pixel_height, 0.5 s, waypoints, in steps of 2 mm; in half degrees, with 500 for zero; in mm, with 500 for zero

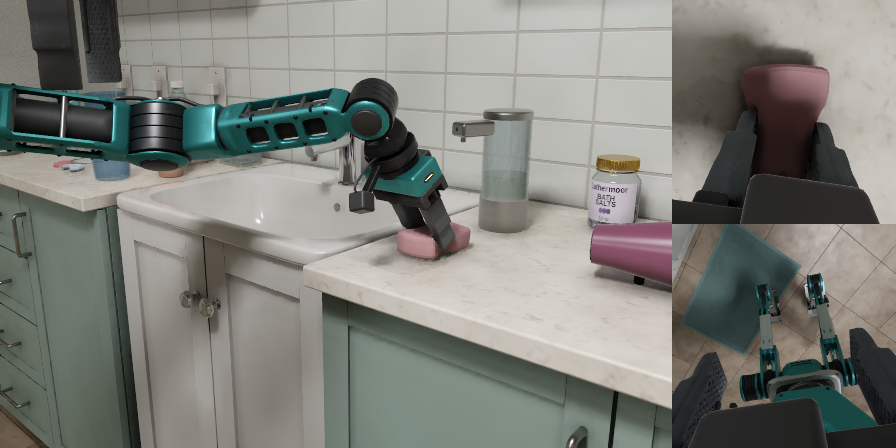R -206 19 554, 0 100 0, 3 0 -100, 94. L 130 258 888, 42 86 30, 63 -4 -78, 40. Camera 1145, 0 26 96, 100 1 0

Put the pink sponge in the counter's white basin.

R083070563 L452242441500500500498
